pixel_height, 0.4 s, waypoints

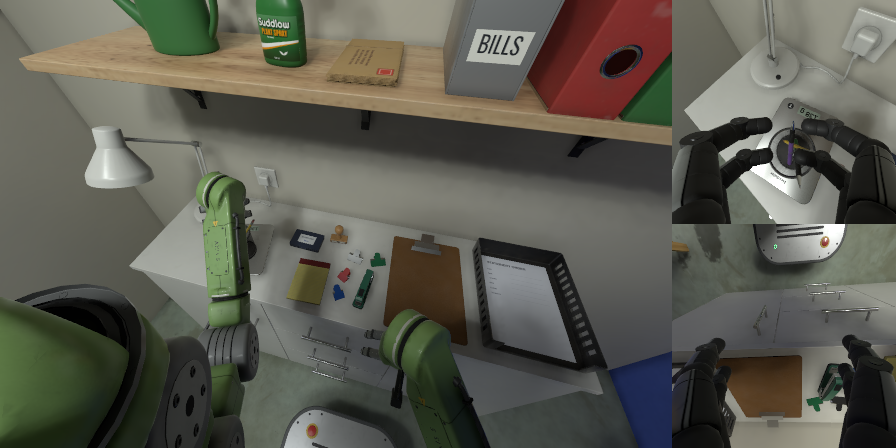R 141 622 167, 11 97 22, -95 4 30, 126, tips 18 -74 147, 18 74 147, -18 74 147, -18 -74 147. L -324 544 527, -36 78 52, 90 13 42, 28, tips 19 24 130, 18 -19 131, -18 -19 131, -18 19 131. Camera 732, 0 74 67, 100 0 0

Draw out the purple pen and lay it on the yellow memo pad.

R397352110500500500500 L231210164487486501494t500497500i500503499m500503499r500498499
